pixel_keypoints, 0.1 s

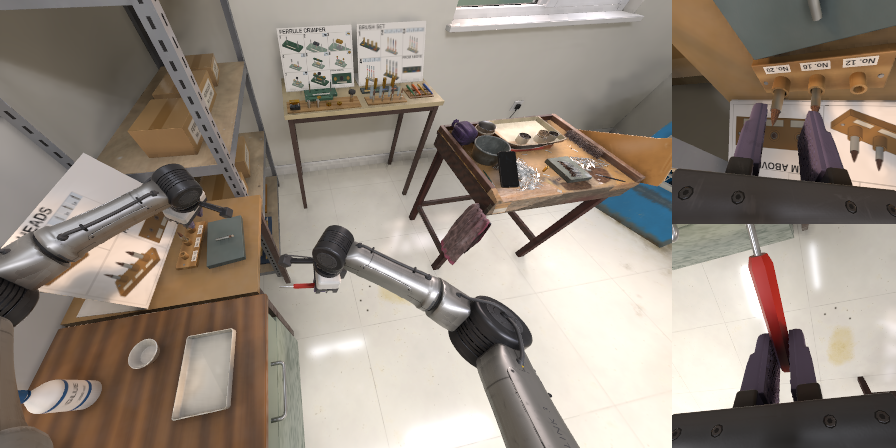R -40 162 603, -20 65 73, -14 -76 63, 13. L -419 -19 648, -38 39 84, -26 83 -50, 30. Base. Camera 1433, 0 -59 -81

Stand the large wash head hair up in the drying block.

R492553500485594506484583493 L341454485352500492360477492 B500500500
